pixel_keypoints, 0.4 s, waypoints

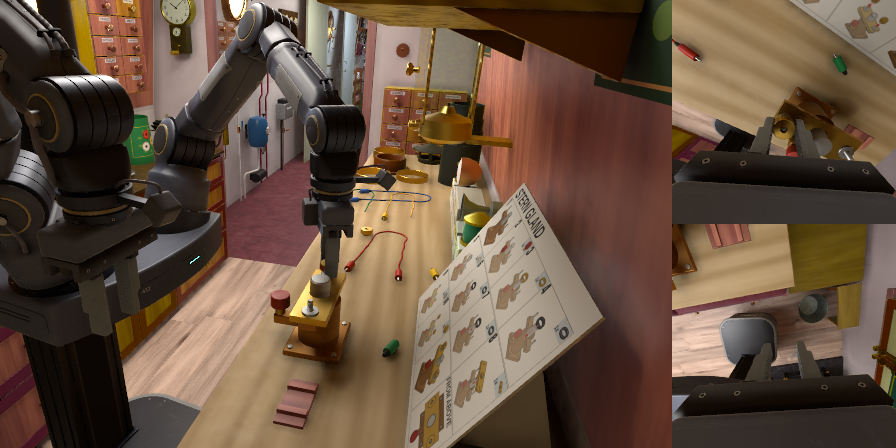R -250 101 507, -5 92 38, -30 35 -89, 33. L -12 67 736, -5 92 38, 19 38 -90, 29. Base. Camera 453, 4 -92 -38

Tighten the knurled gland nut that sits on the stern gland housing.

R264485500297613500263650500 L495457499484566508501552492 B500500500
